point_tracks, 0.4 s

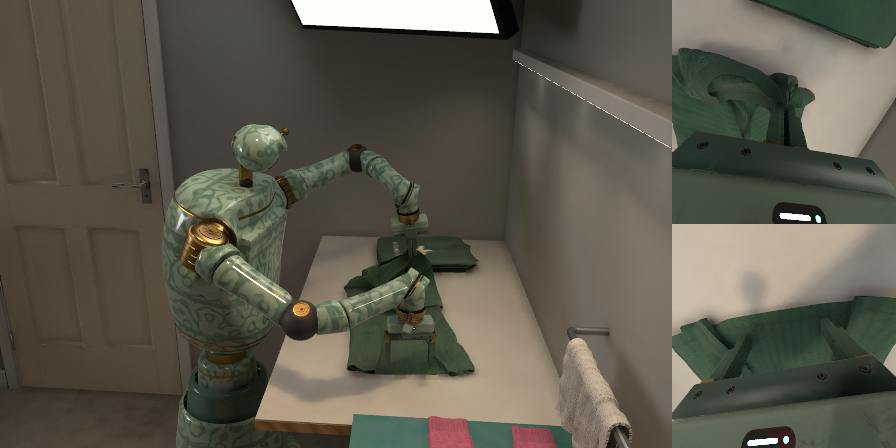R 186 350 1618, 1 95 32, -100 2 -3, 97. L 242 88 2010, 15 86 49, 99 -14 -6, 4. Base. Camera 1708, -1 -94 -33
0: (409.6, 318.1, 1.579)
1: (431.0, 359.8, 1.620)
2: (385.2, 360.9, 1.616)
10: (407.9, 218.0, 1.951)
11: (415.1, 250.2, 2.009)
12: (407.7, 251.2, 2.011)
base: (0.000, 0.000, 0.000)

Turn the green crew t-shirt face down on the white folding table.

0: (409.1, 320.0, 1.582)
1: (430.6, 361.5, 1.622)
2: (384.9, 362.8, 1.619)
10: (407.8, 218.0, 1.951)
11: (414.5, 250.2, 2.009)
12: (408.2, 251.1, 2.011)
